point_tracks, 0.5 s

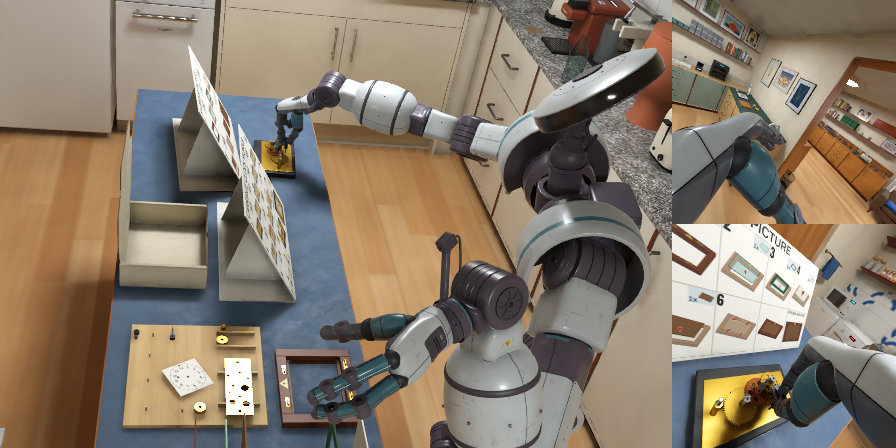R -154 -273 2593, -18 77 62, -77 -50 40, 0, tips 21 42 153, 24 69 155, 9 54 86. L -11 186 1095, -95 22 20, 7 -48 87, 119, tips 21 14 152, 30 -130 154, 6 -130 154. Base. Camera 1396, 15 -80 -58
0: (291.1, 102.8, 2.519)
1: (288.0, 137.2, 2.589)
2: (283.3, 134.3, 2.597)
3: (0.021, 0.042, 0.153)
4: (0.024, 0.069, 0.155)
5: (0.009, 0.054, 0.086)
10: (414.9, 346.1, 1.070)
11: (330.5, 332.2, 1.155)
12: (321.8, 398.7, 1.034)
13: (0.021, 0.014, 0.152)
14: (0.030, -0.130, 0.154)
15: (0.006, -0.130, 0.154)
base: (0.000, 0.000, 0.000)

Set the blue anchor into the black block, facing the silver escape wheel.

0: (291.1, 104.7, 2.522)
1: (288.0, 139.0, 2.592)
2: (283.2, 136.0, 2.600)
3: (0.022, 0.048, 0.152)
4: (0.025, 0.067, 0.154)
10: (414.7, 346.0, 1.070)
11: (330.3, 332.1, 1.156)
12: (321.6, 398.6, 1.034)
